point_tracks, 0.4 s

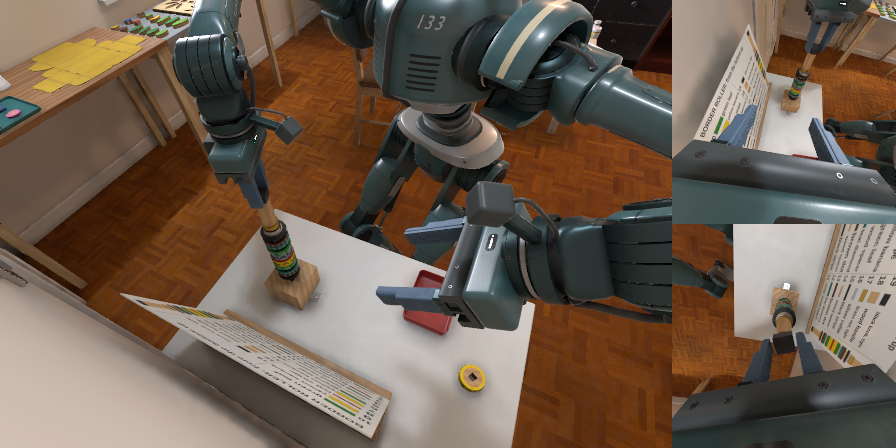R -128 -53 538, 8 61 79, -7 79 -61, 33. L 76 45 363, -65 12 75, 47 -72 52, 74. Base. Camera 728, -8 -61 -79
0: (233.9, 130.1, 0.443)
1: (260.9, 179.4, 0.554)
2: (254.0, 203.1, 0.521)
10: (518.7, 259.0, 0.273)
11: (417.5, 232.3, 0.388)
12: (387.2, 298.4, 0.339)
base: (0.000, 0.000, 0.000)

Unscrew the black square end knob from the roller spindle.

0: (233.9, 130.1, 0.443)
1: (259.7, 183.1, 0.549)
2: (255.3, 199.1, 0.527)
